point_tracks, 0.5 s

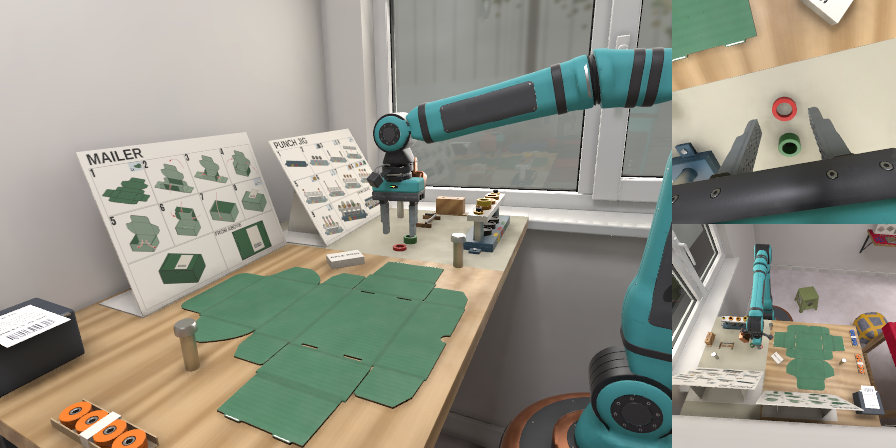R 149 13 967, 7 96 27, -86 -7 50, 55. Camera 331, -7 -96 -27
0: (396.8, 177.9, 0.935)
1: (413.7, 229.9, 0.948)
2: (383.7, 227.3, 0.985)

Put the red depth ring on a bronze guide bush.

0: (397.2, 189.2, 0.943)
1: (413.9, 240.6, 0.957)
2: (384.2, 237.7, 0.994)
